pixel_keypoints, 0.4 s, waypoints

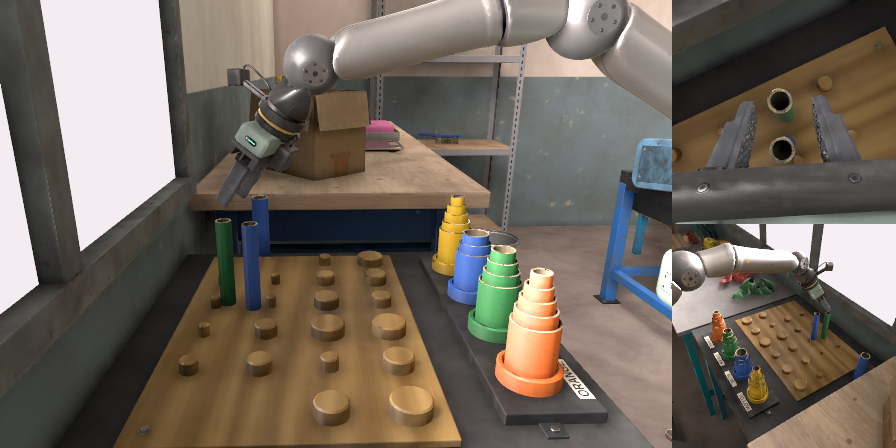R -153 -47 749, -55 72 42, 32 -28 90, 43. Base. Camera 363, 0 -95 -30

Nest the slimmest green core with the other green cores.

R426361507376463506396448505 B500500500
